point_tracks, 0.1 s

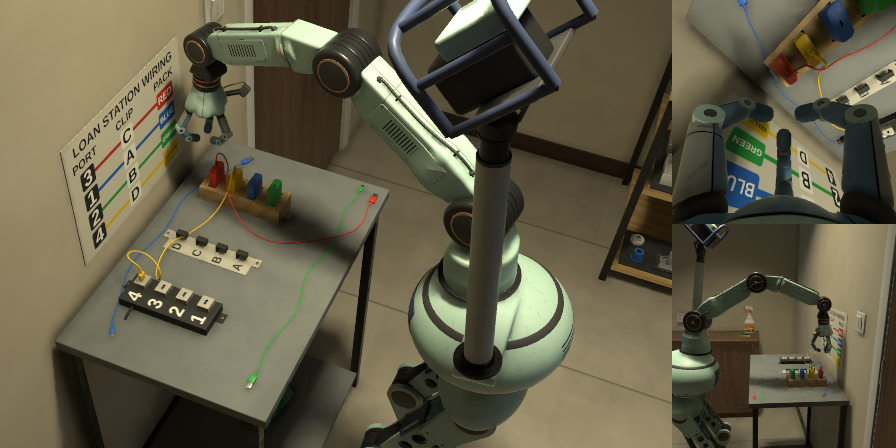R -294 -193 1958, -12 70 71, -7 70 -71, 27, tips 0 -21 133, 19 11 133, -18 11 133. Base. Camera 1435, 5 -71 -70
0: (205.5, 94.7, 1.874)
1: (206.8, 130.8, 1.975)
2: (203.0, 144.0, 1.942)
3: (0.000, -0.021, 0.133)
4: (0.019, 0.011, 0.133)
5: (-0.018, 0.011, 0.133)
base: (0.000, 0.000, 0.000)

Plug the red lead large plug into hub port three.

0: (205.5, 94.8, 1.874)
1: (206.8, 131.0, 1.975)
2: (203.1, 144.1, 1.942)
4: (0.019, 0.011, 0.132)
5: (-0.018, 0.010, 0.133)
base: (0.000, 0.003, 0.000)
